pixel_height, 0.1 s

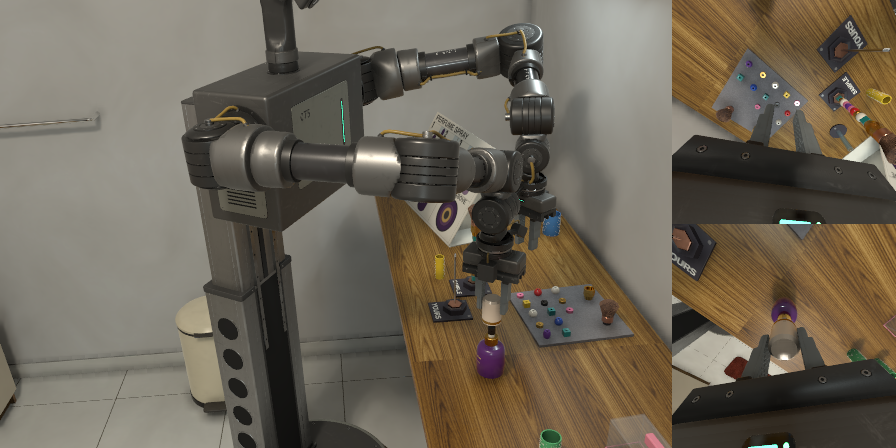R 260 740 1107, 0 100 0, 84 0 -54, 37. L 373 704 1296, 0 100 0, -55 0 84, 28. Base. Camera 907, -3 44 90, 100 7 0

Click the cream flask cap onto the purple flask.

R492306162500500500485 L525240202500500500500 B500500500
